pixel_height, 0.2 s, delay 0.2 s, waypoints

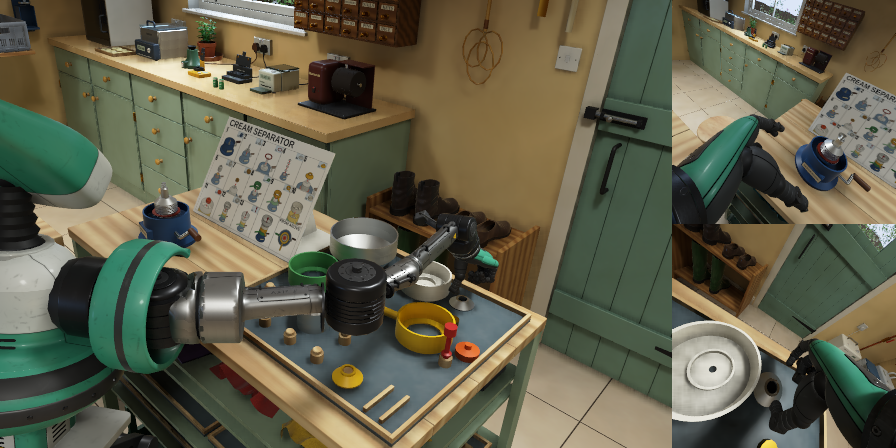R 328 687 1058, -1 100 0, 75 0 66, 38, tips 15 10 114, 15 83 115, 6 43 74, -10 40 66, -21 39 60. L -607 567 1259, 81 57 11, 14 -1 -99, 96, tips 15 12 123, 23 -106 124, 6 -106 125, -10 -40 66, -21 -39 60. Base. Camera 738, 2 45 89, 100 -5 0

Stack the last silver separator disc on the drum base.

R465291041500500499501t500500500i500500500m500501500r500500500l501500499 L078186171499501500500t500500500i499500500m500500500r500500500l501500501 B500500500
